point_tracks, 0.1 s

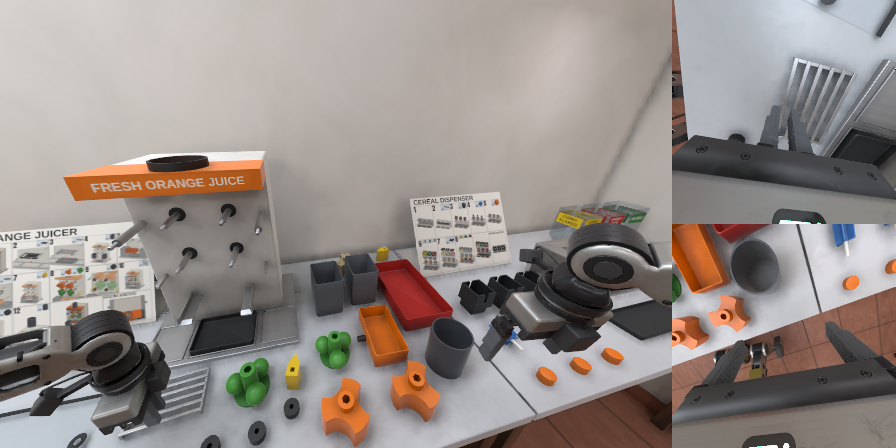R 310 208 376, -1 83 56, 100 -4 9, 110. L -336 348 416, -1 89 46, -31 -44 84, 13. Base. Camera 543, 0 -91 -42
0: (560.7, 302.0, 0.309)
1: (483.3, 350.9, 0.370)
2: (554.7, 343.6, 0.382)
10: (127.1, 373.5, 0.360)
11: (157.1, 400.9, 0.429)
12: (150.6, 421.2, 0.402)
base: (0.000, 0.000, 0.000)

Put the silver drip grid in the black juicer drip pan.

10: (127.8, 376.1, 0.361)
11: (157.6, 402.9, 0.431)
12: (151.2, 423.4, 0.403)
